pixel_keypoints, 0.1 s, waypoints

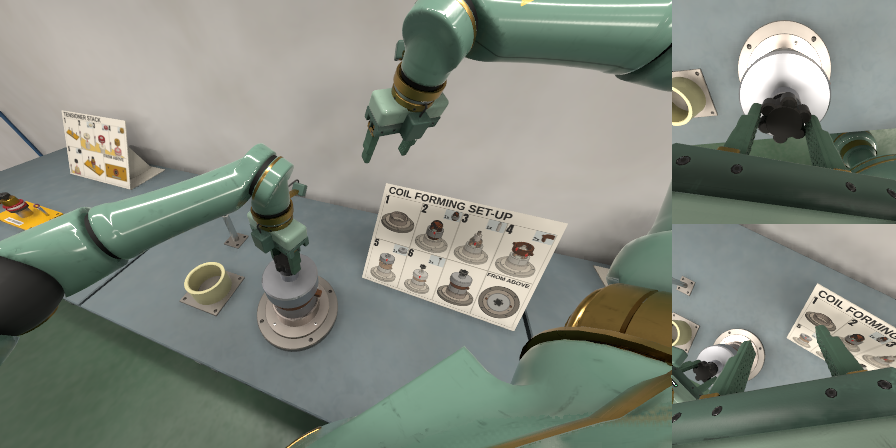R 97 -141 437, -11 38 92, 94 -25 22, 70. L -108 78 479, 0 72 69, 78 43 -44, 50. Base. Camera 617, 0 -72 -69

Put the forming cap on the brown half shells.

R575309501527397500569386501 L439495505449575488448539517 B500500501
